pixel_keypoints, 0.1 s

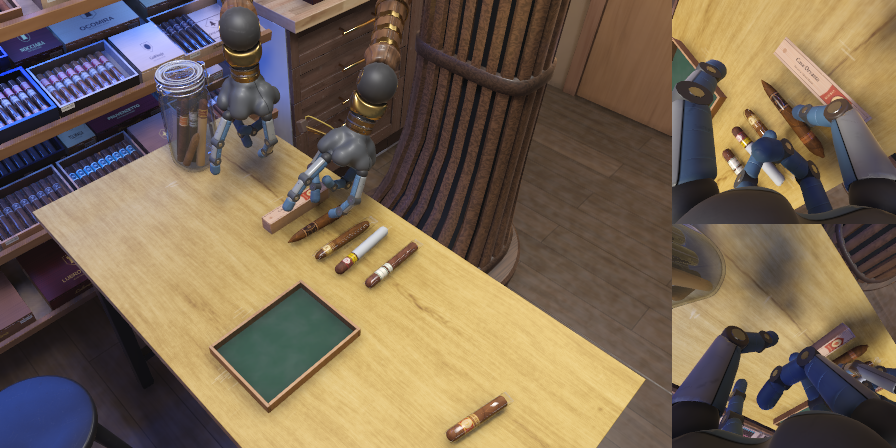R -185 -177 1334, 0 70 71, 70 50 -50, 30, tips 0 -25 179, -26 0 113, 0 25 179, -109 0 179. L -23 -46 1293, -38 84 38, -65 -54 54, 40, tips 0 30 179, 110 0 179, 0 -30 179, 26 0 113. Camera 1703, 0 -70 -71

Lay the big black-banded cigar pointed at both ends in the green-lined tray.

R413315500412376499424389501t500500500i500500500m500500500 L509411516479470517498493514t500500501m500500500r500500501
